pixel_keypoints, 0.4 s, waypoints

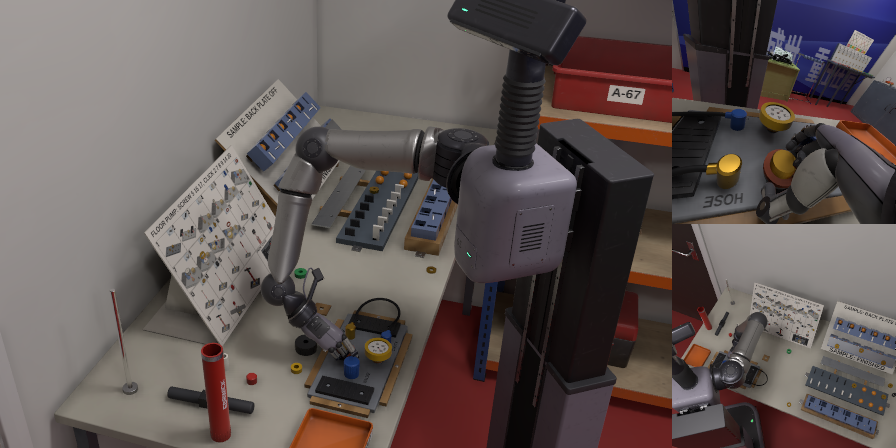R 20 265 1659, 40 59 70, 60 40 -69, 34, tips 13 8 93, 13 71 94, 5 37 56, -8 35 50. Base. Camera 1126, 0 -85 -53

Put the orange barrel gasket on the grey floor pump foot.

R485642500500674501517696499t500498502i499505503m500499509r500499504 B500500500
